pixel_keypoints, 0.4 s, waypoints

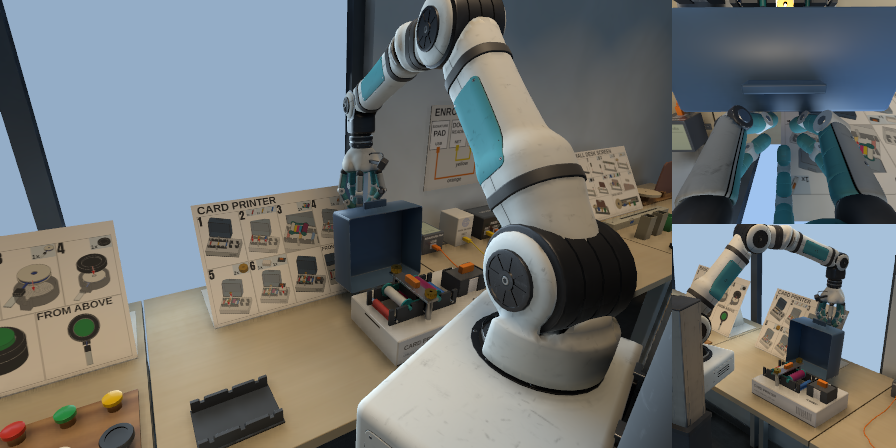R 69 -54 998, 3 95 30, -89 -11 43, 34, tips 0 -26 147, 21 -3 145, 15 20 147, -15 20 147, -24 -8 147. Base. Camera 567, 1 -93 -37

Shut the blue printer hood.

R541396423553471424529467429t500500500i506492502m500500500r500500500l500500500 B500500500
